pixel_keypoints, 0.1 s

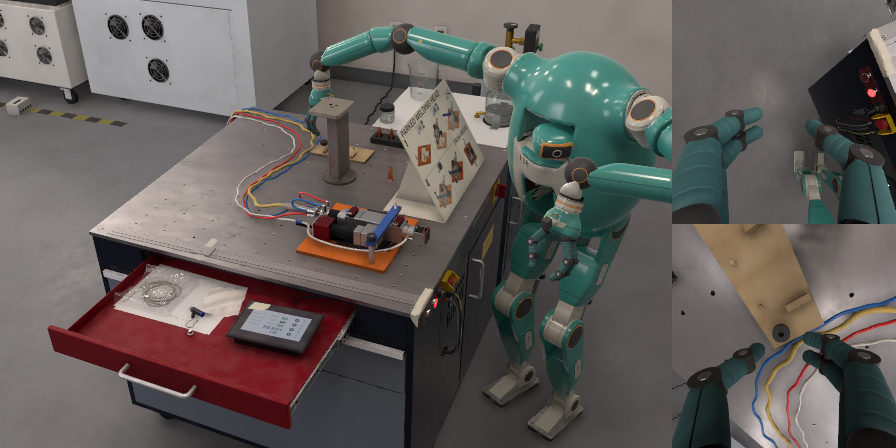R -46 -324 2621, 2 85 52, -77 35 -54, 41, tips 0 -30 146, 12 29 146, -12 29 146. L 483 103 1786, -26 92 30, -63 -40 67, 47, tips 0 33 146, 12 -32 146, -12 -31 146. Base. Camera 2002, -3 -84 -54

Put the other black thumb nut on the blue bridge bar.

R485310502493355502479363502t500500500i500500500m500500500 L724494500t500500500i500500500m500500500 B500500500
